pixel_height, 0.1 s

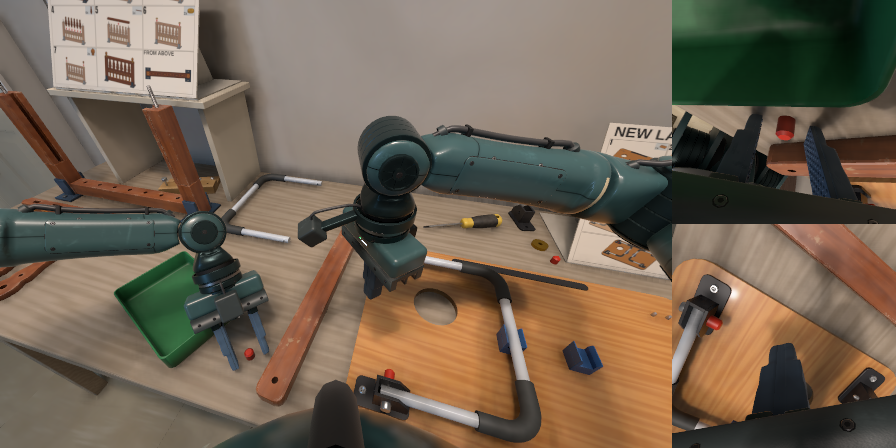R 54 321 235, 0 100 0, -47 0 88, 0. L -142 436 193, 29 81 -50, 86 0 51, 39. Base. Head 0 40. Camera 452, 0 64 77, 100 0 0

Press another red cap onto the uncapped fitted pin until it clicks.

R372287131 L248351016500500500462 B500500500
